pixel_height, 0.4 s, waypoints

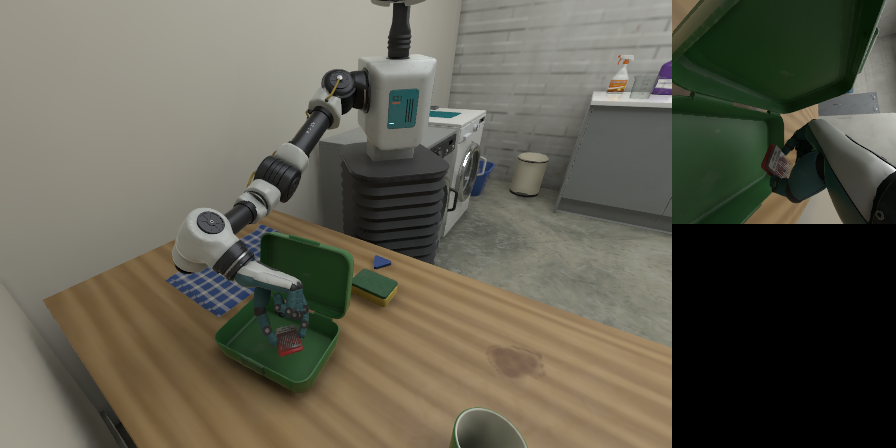R -102 415 364, 17 81 -56, 96 0 29, 21, tips 14 22 124, 14 70 125, 6 45 63, -10 43 56, -22 42 50. Camera 486, -2 48 87, 100 4 0

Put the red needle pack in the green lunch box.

R290351021500500500485t500511498i502489498r500499500l501499501
